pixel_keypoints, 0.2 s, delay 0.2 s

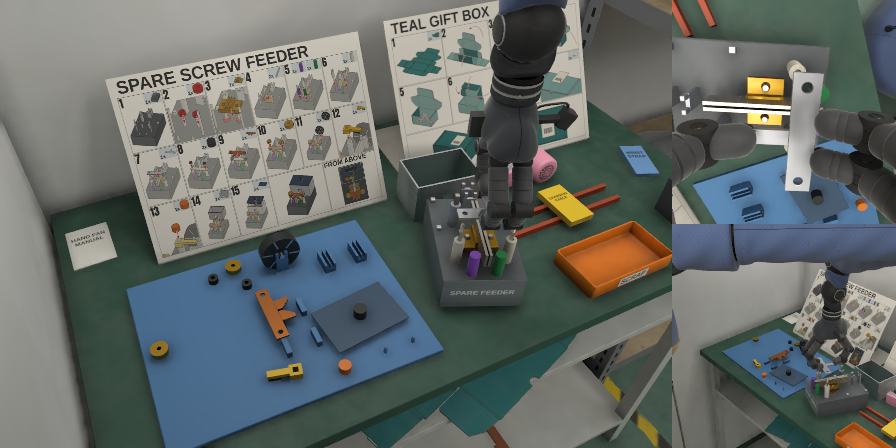R 220 -25 854, 1 75 66, 2 66 -75, 38, tips 0 -31 159, 15 30 160, -15 30 160. Base. Camera 734, 0 -73 -69

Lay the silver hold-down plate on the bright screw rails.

R667377510648466503655495517t500504499i500498499m500498499 B500500500
